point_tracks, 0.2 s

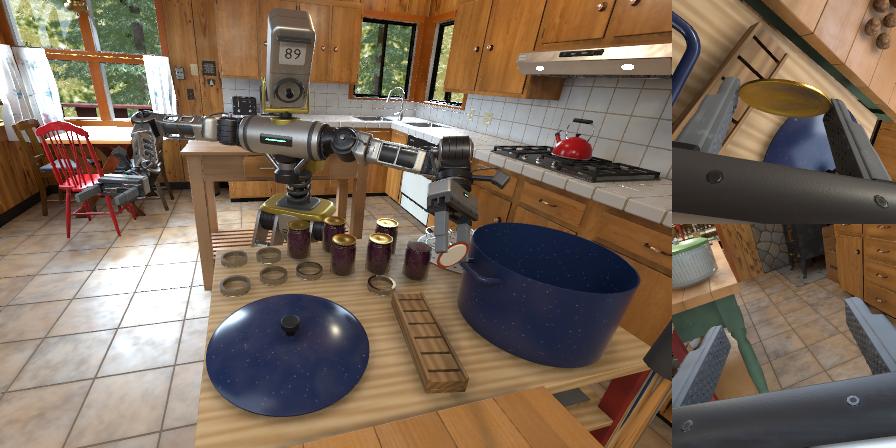R -587 -64 817, -5 44 -90, -100 -7 2, 88. L 213 50 601, -13 95 -30, -73 -29 -62, 64. Base. Camera 482, 5 -91 -41
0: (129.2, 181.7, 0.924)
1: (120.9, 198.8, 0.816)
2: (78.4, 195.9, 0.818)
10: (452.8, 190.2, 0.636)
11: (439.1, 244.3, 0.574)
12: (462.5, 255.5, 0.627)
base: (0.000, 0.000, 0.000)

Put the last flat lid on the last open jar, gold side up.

0: (129.1, 181.7, 0.924)
1: (120.8, 198.8, 0.815)
2: (78.3, 195.9, 0.818)
10: (455.1, 178.4, 0.659)
11: (442.2, 230.1, 0.601)
12: (453.5, 241.1, 0.662)
